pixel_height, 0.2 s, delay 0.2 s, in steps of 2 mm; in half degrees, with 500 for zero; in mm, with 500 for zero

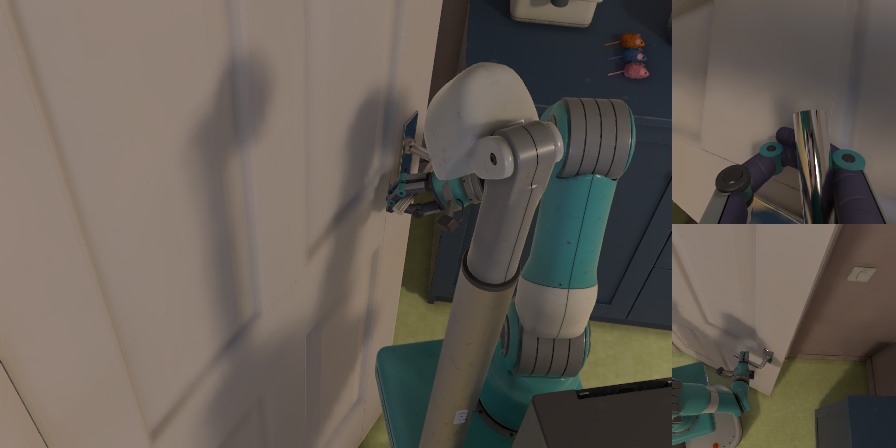R 115 1006 866, -84 52 13, -51 -85 15, 0, tips 0 9 114, 10 1 119, -10 6 120. Camera 1984, 2 77 63, 100 -3 0

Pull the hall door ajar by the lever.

R394195498495500504548t500457508i500529505m500528505
